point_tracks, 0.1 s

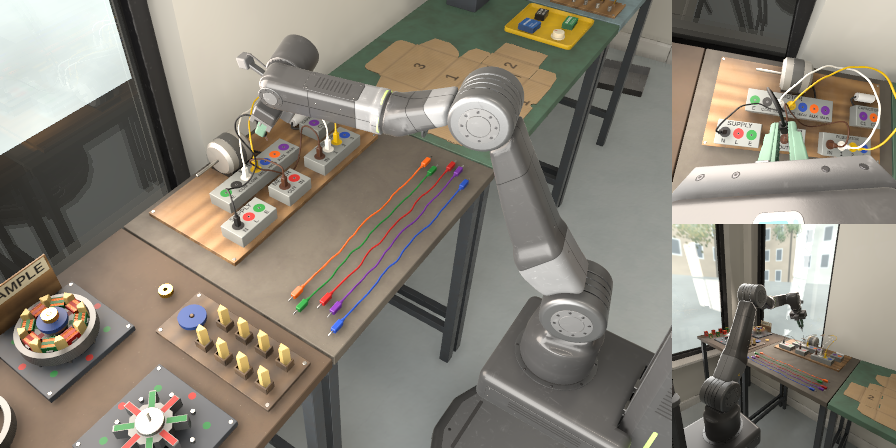R -152 -203 1345, -34 40 85, 41 -75 52, 11. Base. Camera 1839, -3 -71 -71
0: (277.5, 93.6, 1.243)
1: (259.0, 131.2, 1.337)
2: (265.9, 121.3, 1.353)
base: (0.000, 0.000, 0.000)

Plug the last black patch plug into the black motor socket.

0: (269.7, 103.7, 1.241)
1: (247.1, 134.6, 1.337)
2: (252.5, 128.7, 1.347)
